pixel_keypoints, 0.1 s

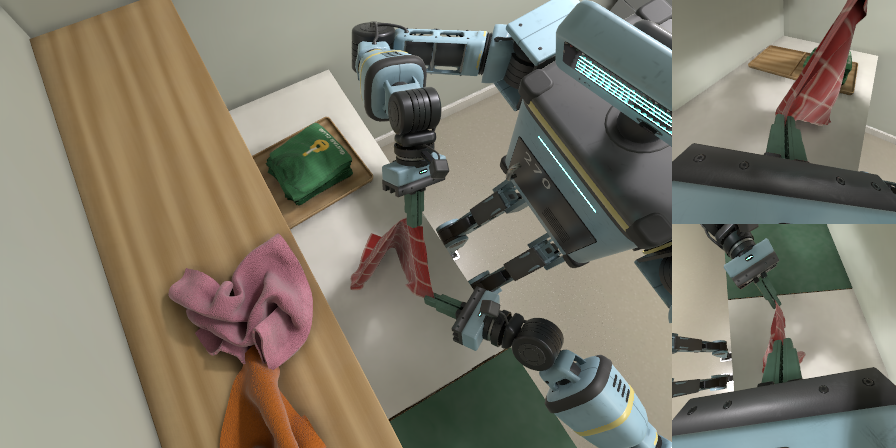R 152 -8 728, 10 87 48, -86 33 -40, 2. L 203 159 794, -75 -26 61, 60 -64 47, 2. Base. Camera 1044, 0 -35 -94

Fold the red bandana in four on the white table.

R576398496579485494573489497 L656640478600605482595612483 B500500500
